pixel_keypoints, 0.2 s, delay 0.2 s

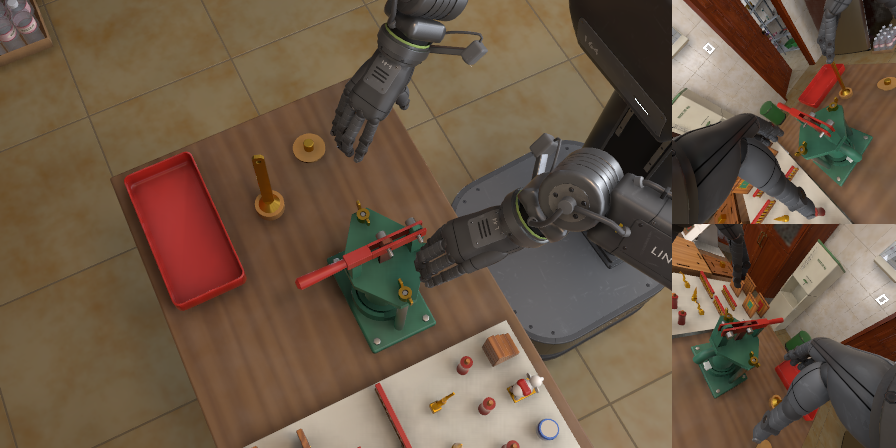R 58 -125 993, 3 39 92, -66 70 -28, 81, tips 13 -10 103, 18 89 104, 3 90 105, -11 90 102, -24 88 86. L 154 36 922, 3 39 92, 99 -15 3, 81, tips 13 10 103, 18 -89 104, 3 -90 105, -11 -90 102, -24 -88 86. Base. Camera 1148, -3 -39 -92

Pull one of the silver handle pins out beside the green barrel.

R546279500567320500518395500t500500500i500500500m500500500r500500500l500500500 L638484500664534500584552500 B558544471
